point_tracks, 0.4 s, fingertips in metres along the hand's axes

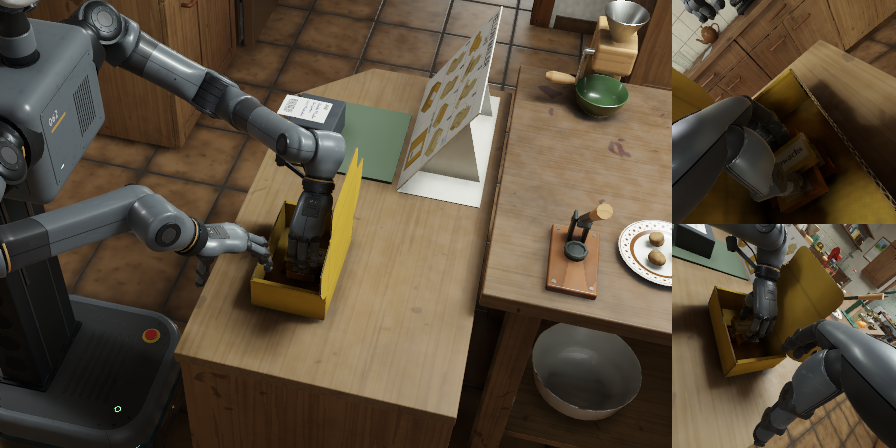R -189 77 1564, 5 67 74, 87 -40 30, 96, tips 17 -11 122, 29 101 124, 6 105 124, -18 105 121. L -69 58 1791, -3 71 71, 22 -68 70, 36, tips 16 -17 123, 26 -70 125, 6 -69 124, -15 -69 121. Base. Camera 2179, 4 -70 -72
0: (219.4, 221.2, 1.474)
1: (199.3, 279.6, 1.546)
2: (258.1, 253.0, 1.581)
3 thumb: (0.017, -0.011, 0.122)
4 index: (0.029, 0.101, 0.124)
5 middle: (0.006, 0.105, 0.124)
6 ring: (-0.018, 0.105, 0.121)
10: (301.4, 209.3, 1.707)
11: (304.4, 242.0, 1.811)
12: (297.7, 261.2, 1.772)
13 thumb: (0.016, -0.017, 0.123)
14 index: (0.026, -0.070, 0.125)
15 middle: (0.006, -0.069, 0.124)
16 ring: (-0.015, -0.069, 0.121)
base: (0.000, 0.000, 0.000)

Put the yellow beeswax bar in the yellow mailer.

0: (229.4, 201.5, 1.471)
1: (218.4, 256.3, 1.551)
2: (263.1, 239.8, 1.568)
3 thumb: (0.017, 0.002, 0.124)
4 index: (0.027, 0.079, 0.125)
5 middle: (0.006, 0.084, 0.125)
6 ring: (-0.016, 0.086, 0.121)
10: (301.6, 208.3, 1.705)
11: (304.9, 240.2, 1.811)
12: (297.5, 261.3, 1.768)
13 thumb: (0.016, -0.014, 0.124)
14 index: (0.026, -0.073, 0.125)
15 middle: (0.006, -0.073, 0.125)
16 ring: (-0.015, -0.072, 0.121)
